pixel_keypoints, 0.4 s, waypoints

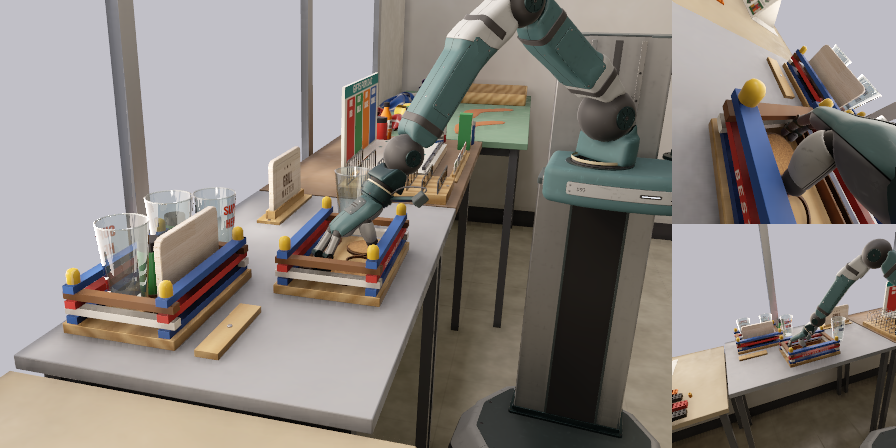R 24 84 1237, -1 95 31, -92 11 -37, 85, tips 15 -3 124, 24 97 125, 6 97 126. Base. Camera 1312, 1 -95 -32

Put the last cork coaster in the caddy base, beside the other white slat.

R512464501537550501483561500t501498500i500500500m500499500 B499500500
